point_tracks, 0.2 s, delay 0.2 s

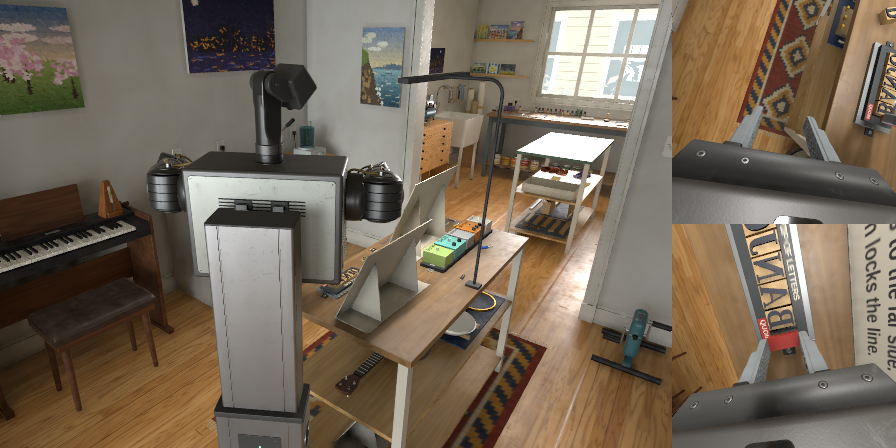R -23 201 1687, 12 84 53, 79 24 -56, 41. L -258 100 1749, 25 65 72, 85 21 -49, 58. Base. Camera 893, 1 -93 -38
0: (324.7, 250.7, 1.624)
1: (322.7, 274.0, 1.704)
2: (335.4, 279.0, 1.670)
10: (257.2, 229.1, 1.663)
11: (276.6, 251.2, 1.730)
12: (261.1, 246.4, 1.768)
base: (0.000, 0.000, 0.000)

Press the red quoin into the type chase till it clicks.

0: (324.8, 251.8, 1.624)
1: (323.7, 275.4, 1.702)
2: (334.2, 279.6, 1.674)
10: (257.3, 229.1, 1.663)
11: (276.7, 251.2, 1.730)
12: (261.2, 246.4, 1.768)
